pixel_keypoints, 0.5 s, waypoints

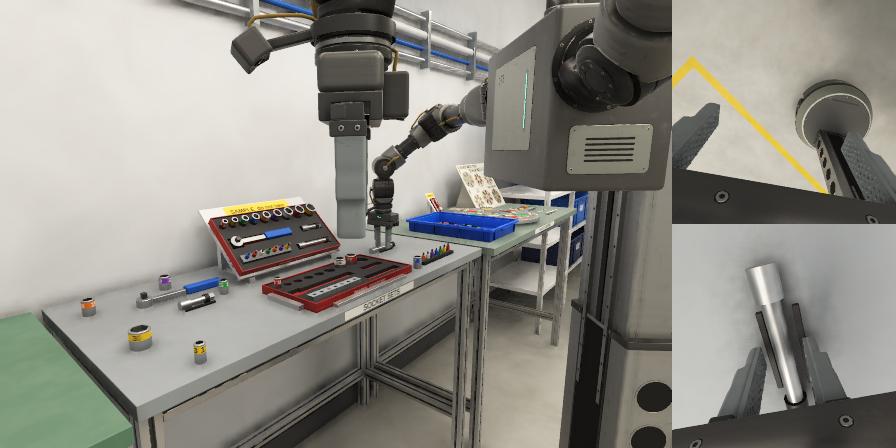R 174 76 1495, 2 98 18, -74 -11 67, 34. L 17 -13 356, 2 98 18, 9 -18 98, 110. Base. Camera 1255, -2 -98 -18

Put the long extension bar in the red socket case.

R546482500548531506543529494 L516264499 B500500500
